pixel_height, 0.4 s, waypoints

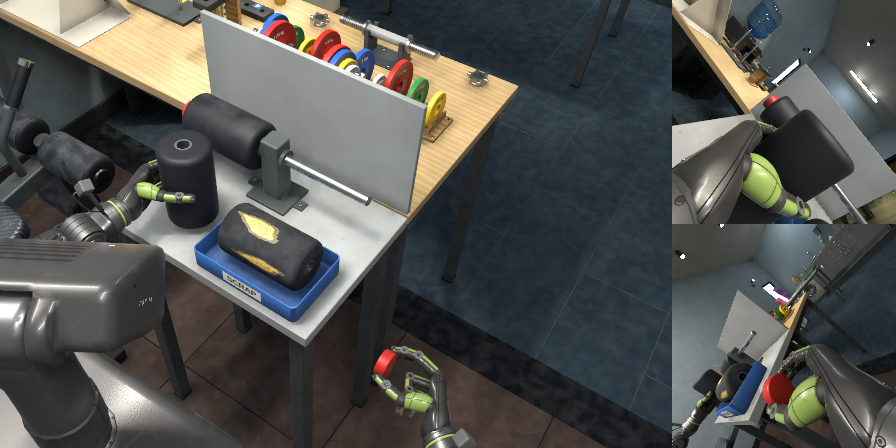R 122 992 564, -82 0 57, 57 1 82, 39, tips 17 19 125, 24 73 126, 6 73 125, -10 43 56, -22 42 51. L -258 904 920, 98 0 19, 19 1 -98, 96, tips 17 10 123, 21 -106 124, 3 -101 125, -13 -100 122, -28 -102 104. Base. Camera 1011, 2 75 67, 100 -3 0

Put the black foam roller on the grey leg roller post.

R389366018500500500485t502543484i497478494m500479492r500500500l501499501 L187153176507504518486t490461500i500528505m501521499r502511501l500503502 B501500500
